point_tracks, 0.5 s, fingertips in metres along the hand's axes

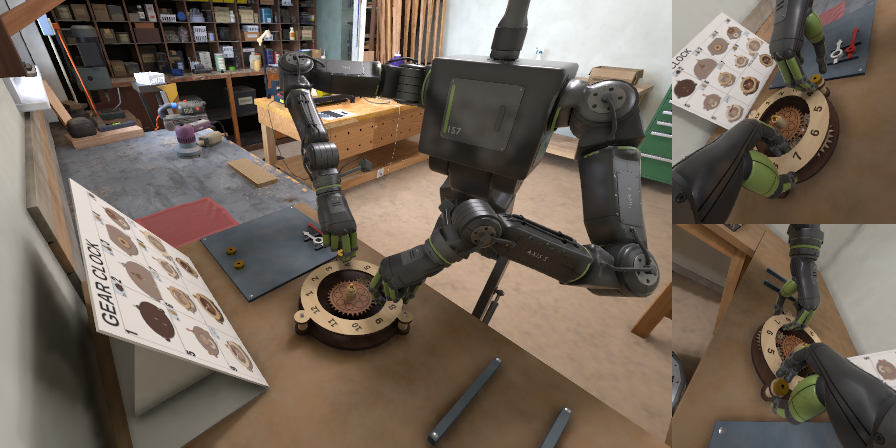R 16 63 737, -1 84 54, 33 51 -79, 27, tips 15 26 124, 24 68 125, 6 67 125, -10 40 66, -22 39 59. L 119 149 633, -4 84 54, 100 6 -3, 26, tips 15 -27 125, 23 -67 125, 6 -69 125, -10 -43 56, -22 -42 51. Base. Camera 1362, 2 -84 -54
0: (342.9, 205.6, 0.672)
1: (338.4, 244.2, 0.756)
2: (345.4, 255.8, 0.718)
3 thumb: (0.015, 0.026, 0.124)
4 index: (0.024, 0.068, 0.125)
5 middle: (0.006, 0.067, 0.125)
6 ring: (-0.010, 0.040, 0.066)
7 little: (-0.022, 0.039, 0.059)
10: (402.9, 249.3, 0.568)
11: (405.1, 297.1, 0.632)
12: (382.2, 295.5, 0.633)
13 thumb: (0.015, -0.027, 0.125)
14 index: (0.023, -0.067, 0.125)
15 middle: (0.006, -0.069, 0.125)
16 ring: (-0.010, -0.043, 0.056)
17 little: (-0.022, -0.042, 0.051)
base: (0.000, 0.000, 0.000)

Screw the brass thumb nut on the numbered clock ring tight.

0: (342.7, 205.6, 0.672)
1: (338.9, 245.3, 0.752)
2: (344.6, 254.6, 0.722)
3 thumb: (0.015, 0.031, 0.124)
4 index: (0.024, 0.061, 0.125)
7 little: (-0.021, 0.039, 0.059)
10: (402.9, 249.2, 0.568)
11: (401.3, 296.8, 0.632)
12: (385.8, 295.8, 0.633)
13 thumb: (0.017, -0.043, 0.120)
14 index: (0.022, -0.061, 0.124)
15 middle: (0.005, -0.058, 0.121)
